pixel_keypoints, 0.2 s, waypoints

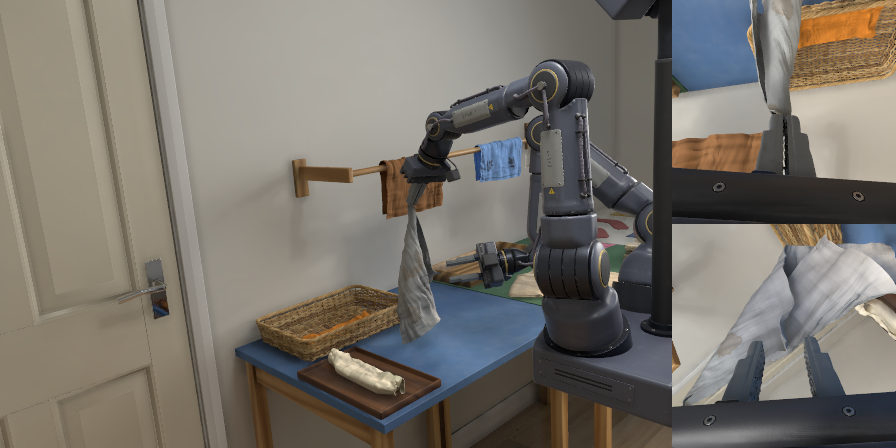R 304 123 1512, -98 18 10, 12 90 -42, 34. L 194 -62 1470, -25 74 63, -89 7 -45, 2. Base. Camera 631, -9 -98 -20

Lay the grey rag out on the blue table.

R651559501604559500608583502 L591406500570463499579462501 B500499500
